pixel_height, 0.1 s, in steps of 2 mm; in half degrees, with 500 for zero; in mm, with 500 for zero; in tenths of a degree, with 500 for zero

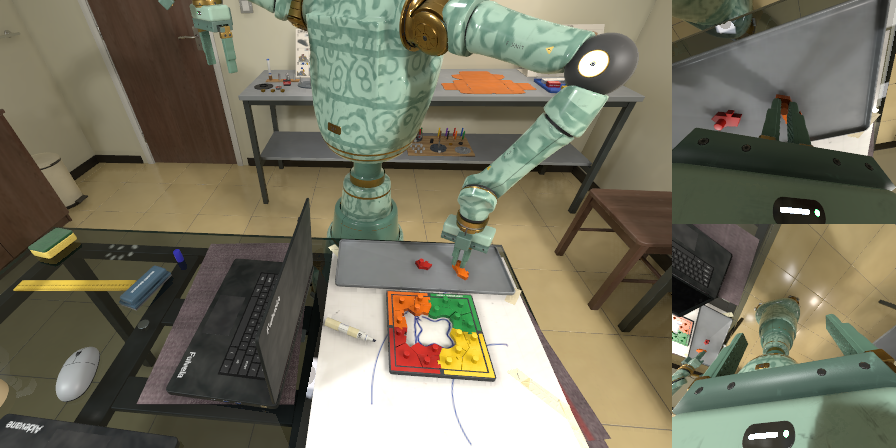R -289 183 873, 0 100 0, -65 0 76, 110. L 305 610 593, 0 100 0, 83 0 -56, 11. Base. Camera 1390, -2 63 78, 100 3 0

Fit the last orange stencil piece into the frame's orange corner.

R220062604 L458260390500500500496 B500500500
